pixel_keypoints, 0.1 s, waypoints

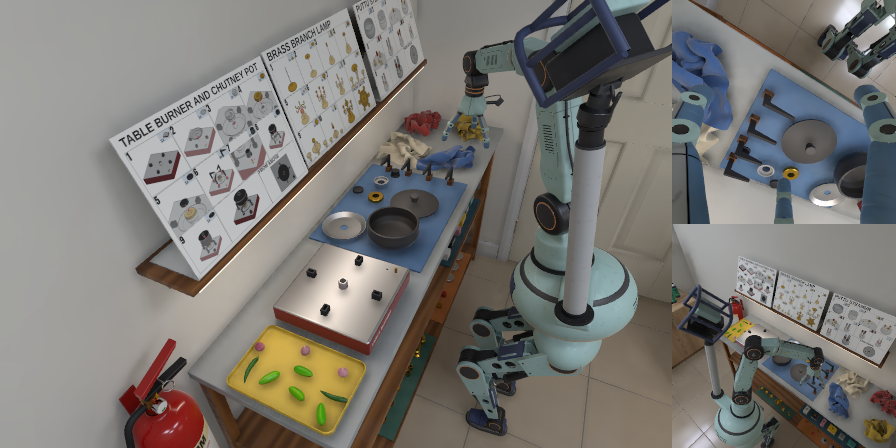R 457 -306 1512, 7 78 63, -46 58 -67, 142, tips 0 -82 147, 71 41 147, -71 41 147. Base. Camera 1791, -7 -78 -62

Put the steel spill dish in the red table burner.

R635323505636356504624387505 B500500500
